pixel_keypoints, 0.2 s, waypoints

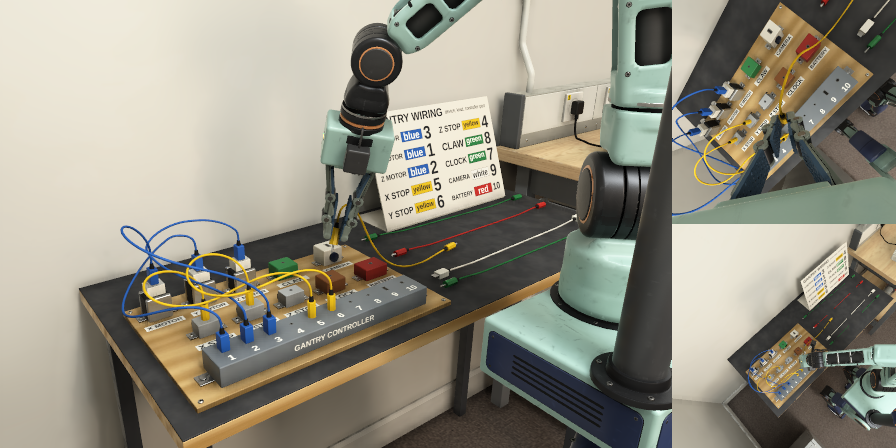R 2 3 911, -18 79 59, 98 15 10, 13. Base. Camera 514, -1 -93 -37

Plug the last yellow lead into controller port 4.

R511409474490502482503505482 B500500500
